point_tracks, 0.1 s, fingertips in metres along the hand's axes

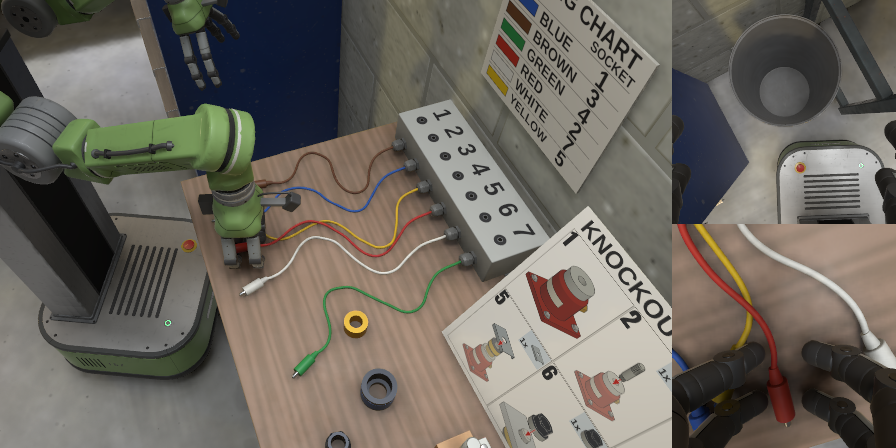R -140 37 890, 1 56 83, 3 83 -56, 23, tips 18 -20 147, 18 20 147, -18 20 146, -18 -19 146. L -245 -346 1153, 32 56 76, -14 82 -55, 126, tips 18 74 147, 18 -74 147, -18 -74 147, -18 74 147. Camera 777, 2 -56 -83
0: (236.4, 202.1, 0.790)
1: (248.8, 234.9, 0.902)
2: (247.2, 257.8, 0.878)
3 thumb: (0.018, -0.020, 0.147)
4 index: (0.018, 0.020, 0.147)
5 middle: (-0.018, 0.020, 0.146)
6 ring: (-0.018, -0.019, 0.146)
10: (187.1, 7.5, 1.062)
11: (207.8, 80.9, 1.113)
12: (226.1, 34.6, 1.193)
13 thumb: (0.018, 0.074, 0.147)
14 index: (0.018, -0.074, 0.147)
15 middle: (-0.018, -0.074, 0.147)
16 ring: (-0.018, 0.074, 0.147)

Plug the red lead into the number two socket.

0: (236.4, 203.4, 0.793)
1: (248.7, 238.2, 0.902)
2: (247.4, 256.1, 0.883)
3 thumb: (0.018, -0.014, 0.147)
4 index: (0.018, 0.015, 0.147)
5 middle: (-0.018, 0.016, 0.146)
6 ring: (-0.018, -0.015, 0.146)
10: (187.2, 7.5, 1.062)
11: (207.9, 80.9, 1.113)
12: (226.3, 34.7, 1.193)
